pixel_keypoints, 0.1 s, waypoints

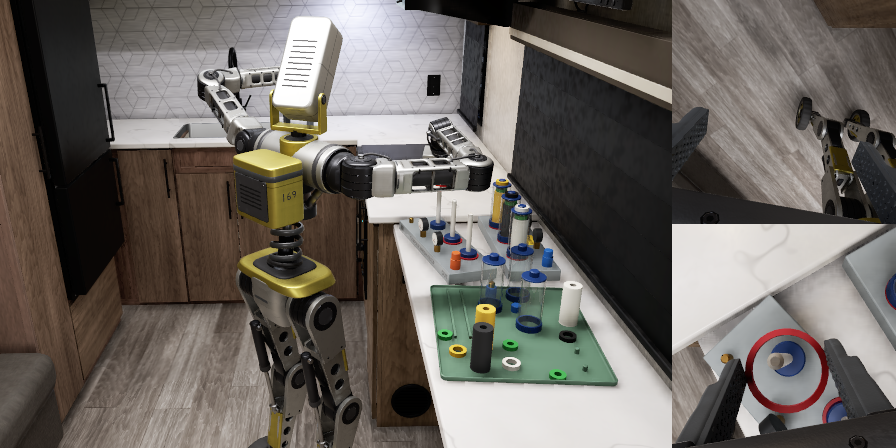R 338 -142 2059, 15 64 75, 96 10 -28, 60. L -128 -306 2243, 1 92 38, 68 27 -69, 110. Base. Camera 862, -1 -93 -38

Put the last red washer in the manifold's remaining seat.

R601391504592430504614432506 L461314500
